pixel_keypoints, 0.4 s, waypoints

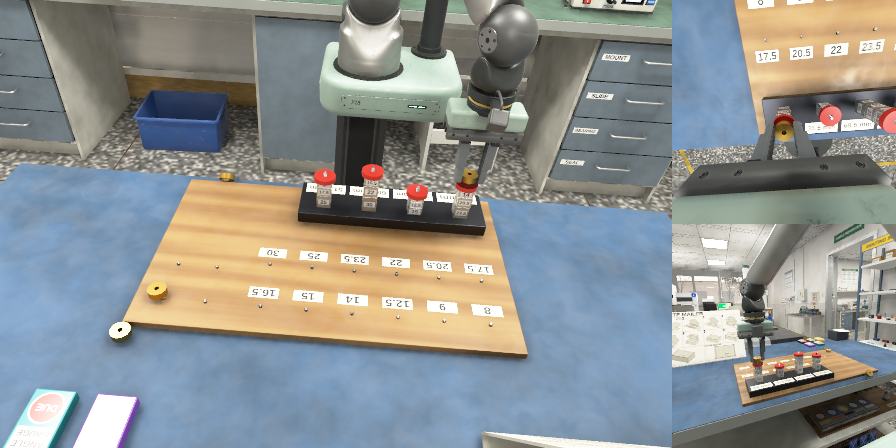R 217 -81 814, -5 76 65, -100 -8 2, 26. Base. Camera 579, 5 -76 -65

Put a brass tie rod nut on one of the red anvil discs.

R649325501637427498625422504
